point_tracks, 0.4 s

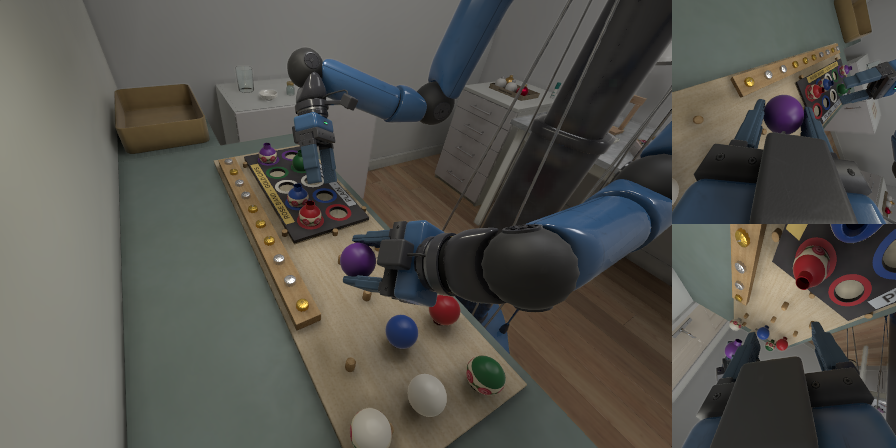R -28 -99 643, 15 98 9, 35 -14 93, 75. L 35 55 452, -63 7 77, 23 -93 27, 52. Base. Camera 511, 7 -75 -66
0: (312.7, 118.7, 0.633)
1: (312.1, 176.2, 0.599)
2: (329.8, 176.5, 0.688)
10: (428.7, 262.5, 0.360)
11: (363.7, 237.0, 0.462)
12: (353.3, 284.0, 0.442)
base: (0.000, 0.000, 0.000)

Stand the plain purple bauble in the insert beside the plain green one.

0: (319.1, 121.4, 0.643)
1: (323.1, 168.8, 0.579)
2: (342.9, 178.1, 0.665)
10: (433.6, 253.3, 0.407)
11: (374.5, 212.9, 0.494)
12: (358.9, 250.8, 0.489)
